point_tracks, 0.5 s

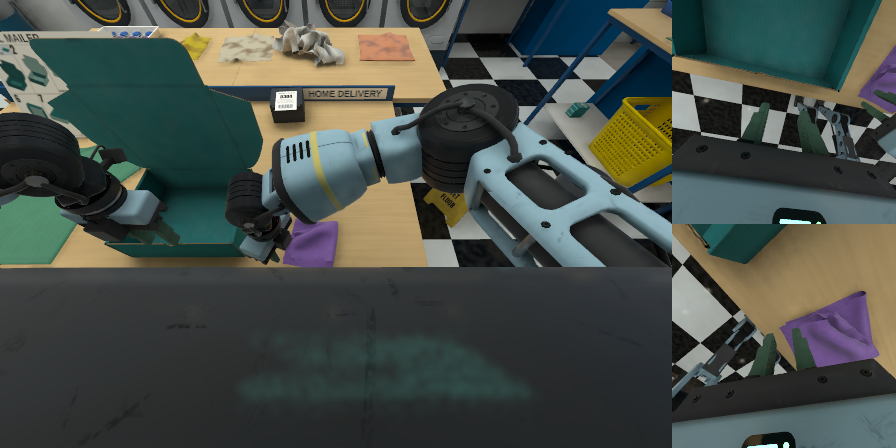R -139 67 540, -1 50 87, 38 -80 46, 24. L -341 27 434, -1 50 87, 100 2 0, 41. Base. Head 0 60. Camera 560, 0 -50 -87
0: (264.0, 226.8, 0.437)
1: (272.7, 258.9, 0.530)
2: (281.7, 243.3, 0.551)
10: (103.9, 200.6, 0.330)
11: (174.3, 237.4, 0.434)
12: (143.1, 236.8, 0.434)
base: (0.000, 0.000, 0.000)
head: (-0.001, 1.049)

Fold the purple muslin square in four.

0: (273.9, 212.1, 0.450)
1: (283.2, 246.8, 0.543)
2: (286.9, 229.9, 0.566)
10: (103.9, 200.6, 0.330)
11: (174.4, 237.3, 0.434)
12: (143.2, 236.7, 0.434)
